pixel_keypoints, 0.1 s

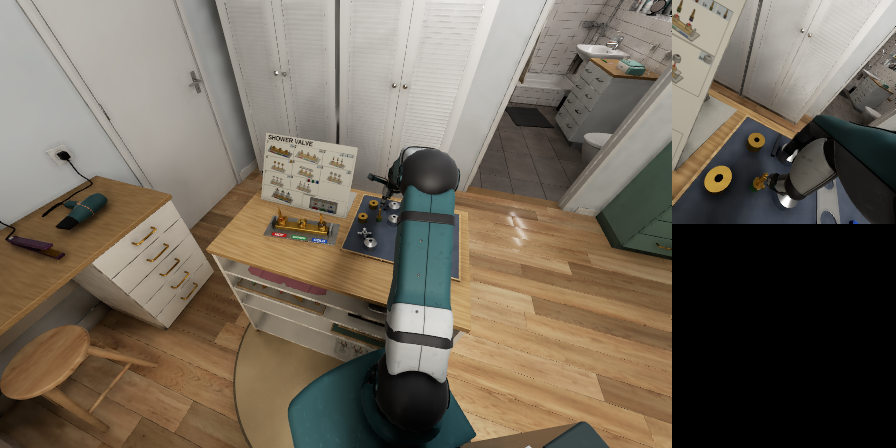R 191 -91 1011, -23 65 72, 45 -59 68, 11, tips 15 28 124, 15 65 125, 6 43 74. Base. Head -21 46. Camera 774, -1 -70 -71

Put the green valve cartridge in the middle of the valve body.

R557429501544468501547462501t500500500i500500500m500500500 B500500500
